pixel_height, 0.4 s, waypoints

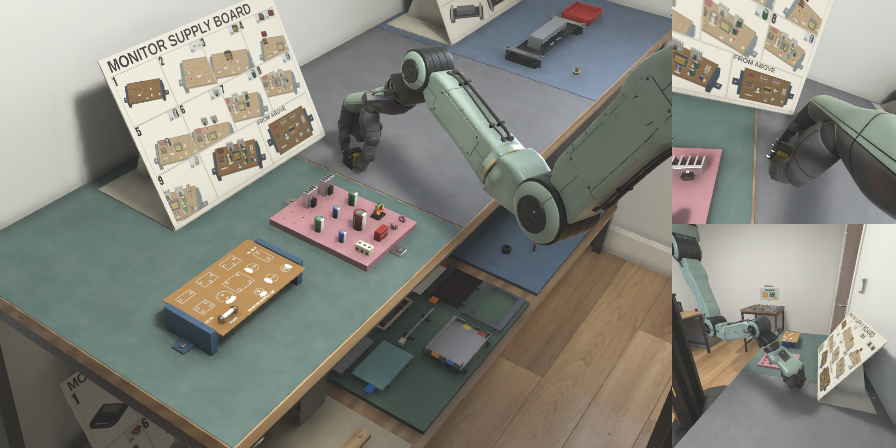R 83 850 1385, -14 99 -8, -47 0 88, 26, tips 20 25 148, 20 88 150, 8 53 90, -13 48 80. Camera 876, 3 59 81, 100 -6 0

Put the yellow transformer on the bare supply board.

R355153024474500545501t500500500i500499499m500500500r500500500
